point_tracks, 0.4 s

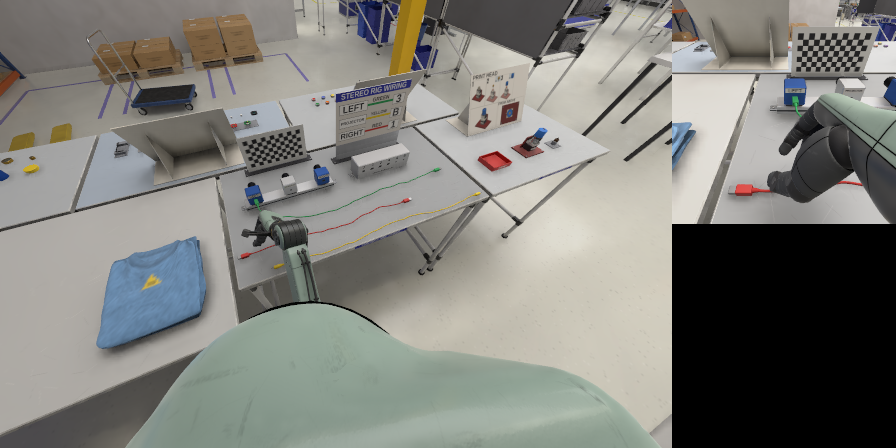R -277 45 783, -57 53 63, -11 -81 58, 15, tips 19 33 149, 21 80 150, 8 53 89, -14 49 79. Base. Head -20 54. Camera 748, 0 -59 -81
0: (268.9, 217.0, 0.708)
1: (255.4, 240.1, 0.773)
2: (256.3, 231.8, 0.793)
3: (0.019, 0.033, 0.149)
4: (0.021, 0.080, 0.150)
5: (0.008, 0.053, 0.089)
6: (-0.014, 0.049, 0.079)
base: (0.000, 0.000, 0.000)
head: (-0.353, 0.942)

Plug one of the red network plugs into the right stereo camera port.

0: (270.7, 222.8, 0.719)
1: (257.9, 248.0, 0.777)
2: (257.0, 239.8, 0.796)
3: (0.019, 0.032, 0.149)
4: (0.020, 0.080, 0.150)
6: (-0.014, 0.049, 0.080)
